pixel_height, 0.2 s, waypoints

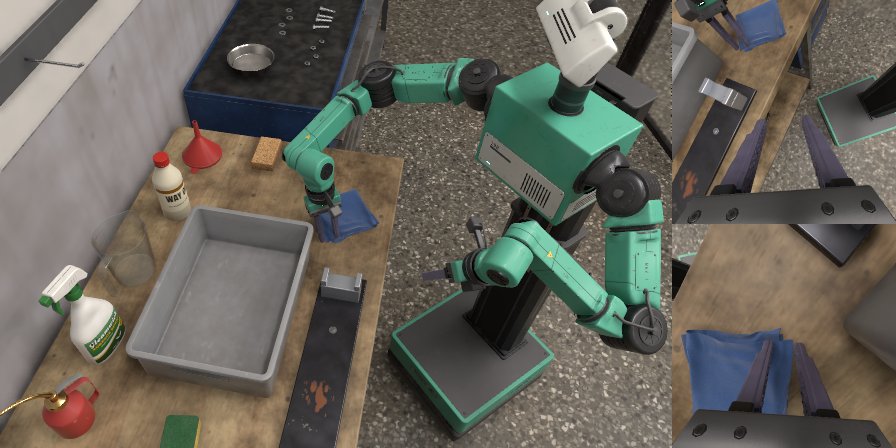R -1 1100 867, 13 99 -8, -93 9 -36, 28. L 232 954 649, -32 83 46, 93 18 32, 46. Camera 1116, 1 77 63, 100 -2 0

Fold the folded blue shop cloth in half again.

R328234014501499498493 L438273162
